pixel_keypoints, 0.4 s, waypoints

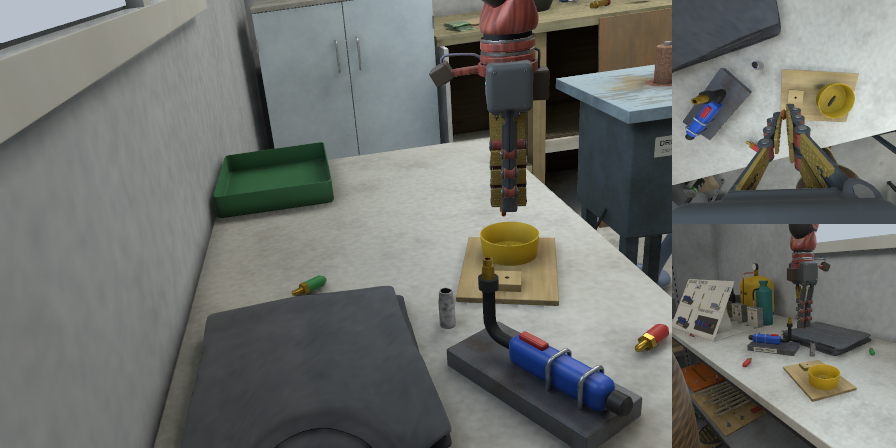R 227 -38 826, 12 91 40, 18 -41 89, 7. Camera 1264, -12 -91 -40

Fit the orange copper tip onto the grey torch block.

R663274390666430399663421394
